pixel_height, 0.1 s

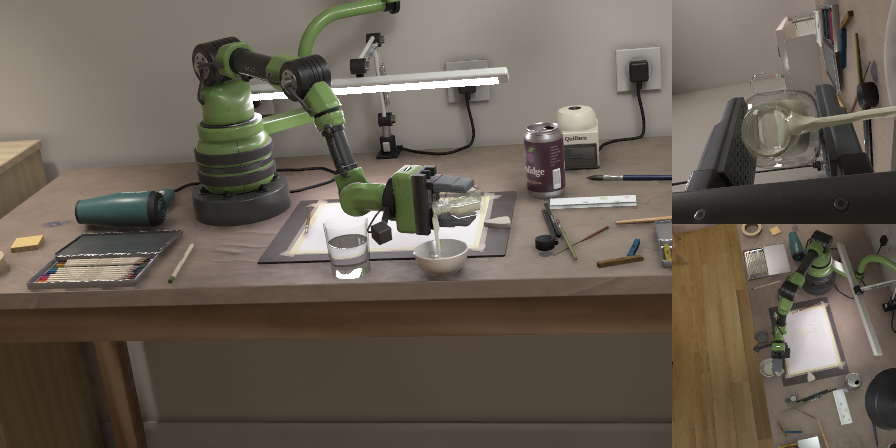R 126 554 1582, 90 1 -44, -1 100 1, 41. Camera 648, -4 34 94, 99 12 0

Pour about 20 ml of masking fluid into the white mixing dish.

R463202092499500504492
